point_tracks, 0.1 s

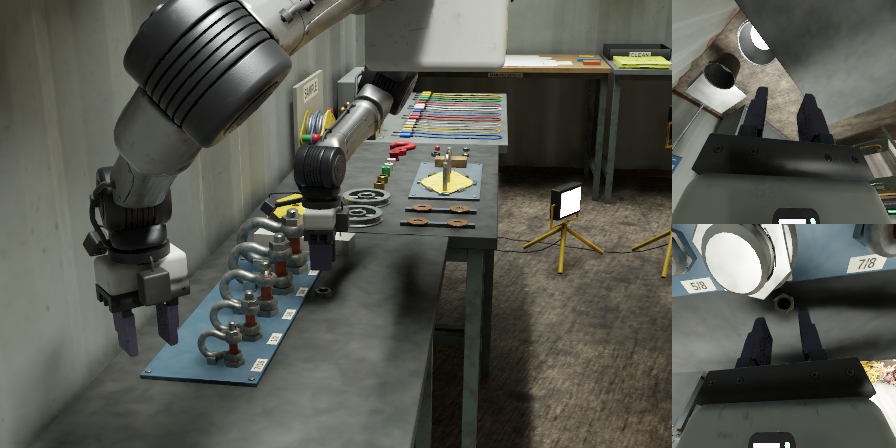R -23 64 1524, 2 95 31, 12 -31 94, 35. L -223 133 1000, 2 95 31, 83 -19 52, 38. Base. Camera 597, -2 -95 -31
0: (320.1, 194.5, 1.487)
1: (320.0, 263.7, 1.498)
2: (324.1, 253.2, 1.550)
10: (137.3, 239.4, 0.963)
11: (170.0, 328.7, 1.015)
12: (123.3, 341.5, 0.985)
base: (0.000, 0.000, 0.000)

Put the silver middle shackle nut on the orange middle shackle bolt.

0: (320.9, 198.0, 1.491)
1: (318.3, 268.8, 1.493)
2: (326.3, 254.8, 1.562)
10: (137.1, 239.3, 0.963)
11: (169.9, 328.7, 1.015)
12: (123.1, 341.4, 0.985)
